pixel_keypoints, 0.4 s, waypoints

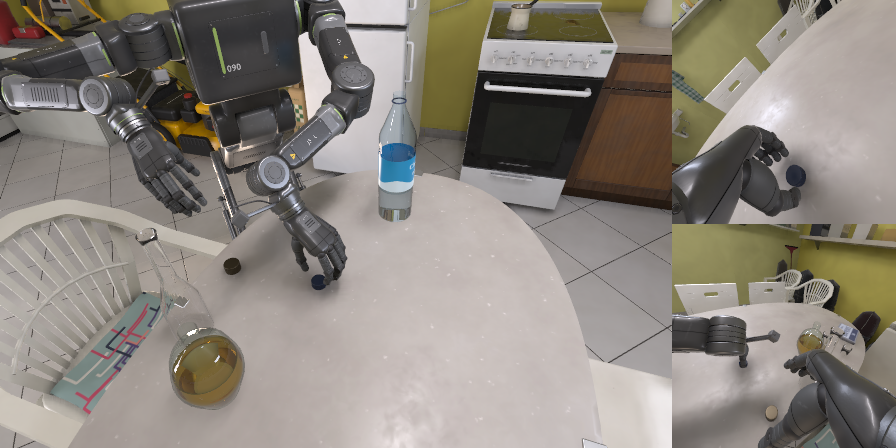R -276 -74 771, 50 55 67, 33 60 -73, 96, tips 15 -12 123, 21 104 125, 4 106 125, -13 106 121, -27 102 103. L -41 100 813, 7 76 65, -81 -34 47, 46, tips 15 -17 124, 21 -78 125, 4 -79 125, -13 -79 122, -27 -80 109. Camera 1376, -7 -76 -65

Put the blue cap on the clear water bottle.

R311381500359422497363466503t500500500i500501499m500500500r500500500l499502499 L474522524469575519492591524t500500500i500501500m500501500r500501500l500500500
